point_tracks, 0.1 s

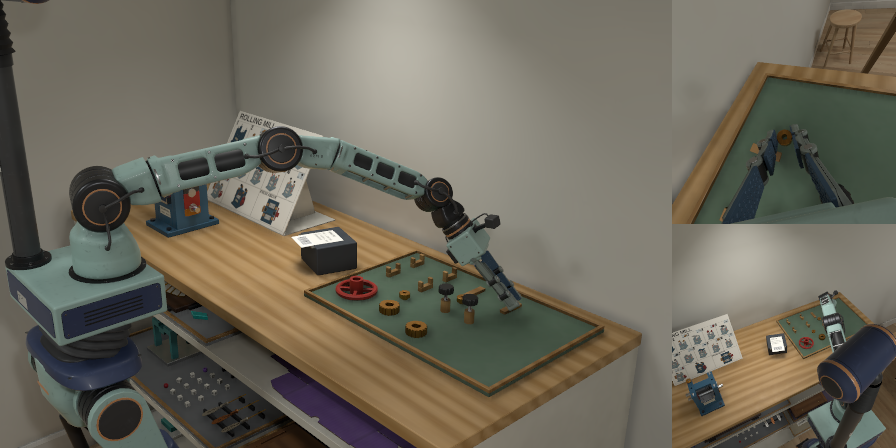R 380 158 1715, 61 79 7, -33 34 -88, 24. Base. Camera 830, -1 -93 -36
0: (476.5, 252.4, 1.707)
1: (510.8, 291.5, 1.735)
2: (508.1, 300.0, 1.696)
base: (0.000, 0.000, 0.000)

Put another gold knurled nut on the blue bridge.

0: (457.7, 236.0, 1.716)
1: (490.4, 276.0, 1.745)
2: (488.9, 282.3, 1.714)
